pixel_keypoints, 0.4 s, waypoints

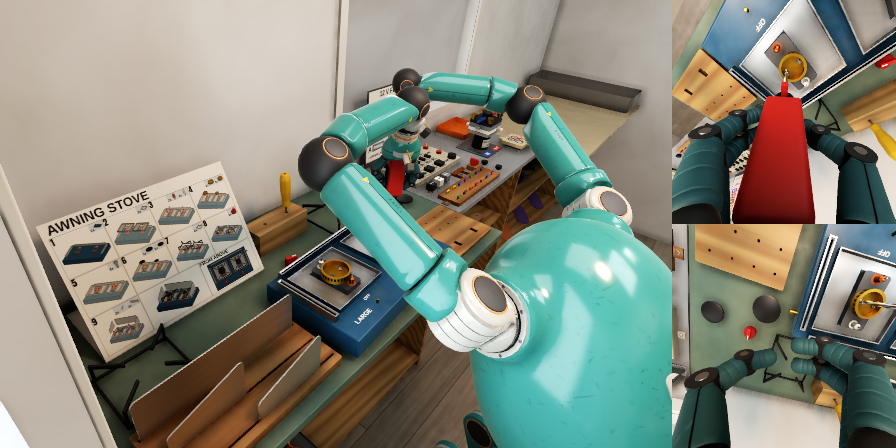R 165 -163 1238, -6 83 56, -36 50 -79, 13, tips 0 -16 130, 12 15 130, -12 14 131. L 142 -105 1096, -7 62 78, -99 3 -11, 35, tips 0 24 144, 12 -28 146, -12 -28 146. Base. Camera 752, 5 -83 -55

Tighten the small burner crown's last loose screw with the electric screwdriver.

R563353500558408503555417497t500501500i500500500m500500500 L565381498548436499564436497t500465484i500531489m500531488 B500500500
